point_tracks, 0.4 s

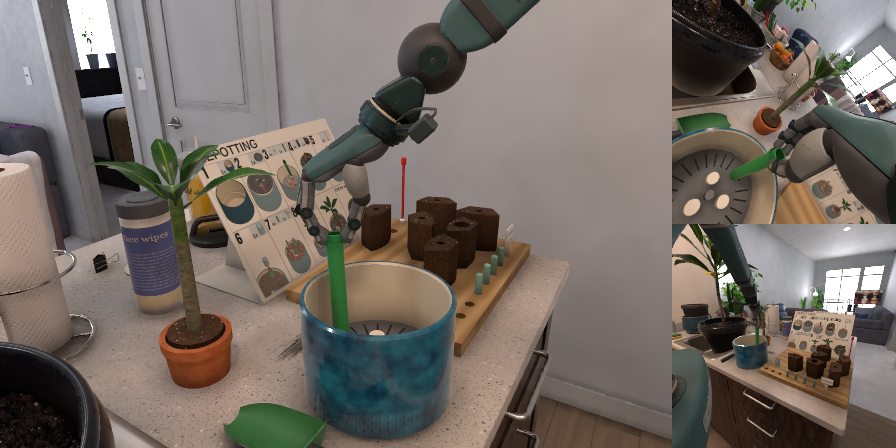R -1 11 622, 3 93 36, -99 -3 15, 15, tips 15 32 124, 24 62 125, 6 63 125. Base. Camera 1358, -3 -93 -36
0: (331.0, 137.8, 0.579)
1: (347.6, 231.7, 0.619)
2: (320.4, 230.8, 0.625)
3: (0.015, 0.032, 0.124)
4: (0.024, 0.062, 0.125)
5: (0.006, 0.063, 0.125)
base: (0.000, 0.000, 0.000)

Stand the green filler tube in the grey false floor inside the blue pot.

0: (332.8, 137.4, 0.576)
1: (341.4, 230.7, 0.621)
2: (325.5, 230.0, 0.623)
3: (0.016, 0.041, 0.121)
4: (0.023, 0.059, 0.124)
5: (0.006, 0.056, 0.122)
